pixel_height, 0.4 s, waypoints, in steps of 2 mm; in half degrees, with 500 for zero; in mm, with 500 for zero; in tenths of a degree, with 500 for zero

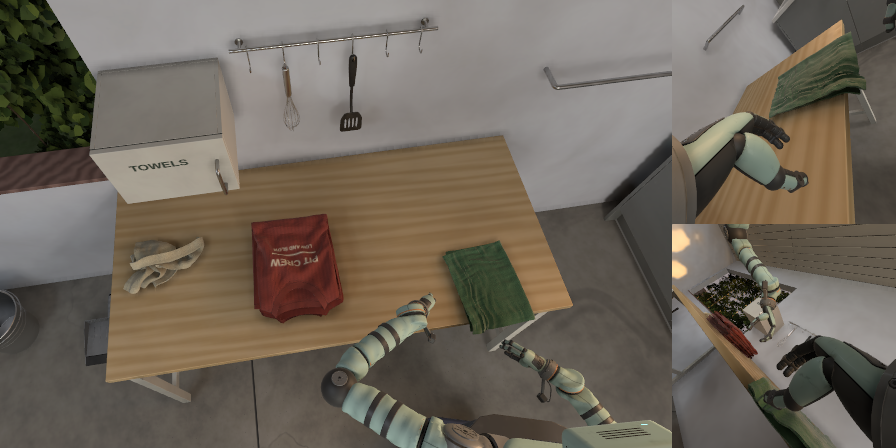R 543 1498 332, -65 59 48, -47 -81 35, 31, tips 12 18 105, 18 61 106, 3 61 105. L 281 1435 440, 1 100 2, -59 2 -80, 46, tips 13 -10 105, 18 -69 106, 4 -69 106. Base. Camera 2335, 0 89 46, 100 0 0

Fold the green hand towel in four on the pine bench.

R505349419500500500501t500500500i500500500m500500500 L423310450500500500499t500500500m500500500 B507413603
